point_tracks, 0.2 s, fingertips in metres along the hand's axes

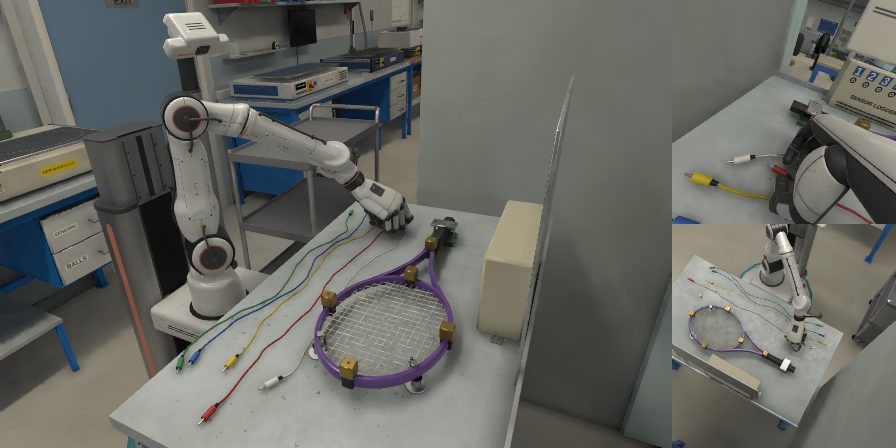R 167 13 1371, 18 73 66, 89 16 -42, 8, tips 24 46 154, 25 88 156, 9 61 105, -14 57 94, -31 55 84. Base. Camera 619, -5 -90 -44
0: (384.9, 197.6, 1.292)
1: (384.8, 226.6, 1.377)
2: (393.3, 228.0, 1.365)
3 thumb: (0.024, 0.046, 0.154)
4 index: (0.025, 0.088, 0.156)
5 middle: (0.009, 0.061, 0.105)
6 ring: (-0.014, 0.057, 0.094)
7 little: (-0.031, 0.055, 0.084)
base: (0.000, 0.000, 0.000)

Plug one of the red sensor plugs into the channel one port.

0: (384.9, 197.7, 1.292)
1: (385.8, 226.8, 1.376)
2: (392.4, 228.0, 1.367)
3 thumb: (0.024, 0.050, 0.154)
4 index: (0.026, 0.083, 0.156)
5 middle: (0.009, 0.062, 0.105)
7 little: (-0.030, 0.055, 0.084)
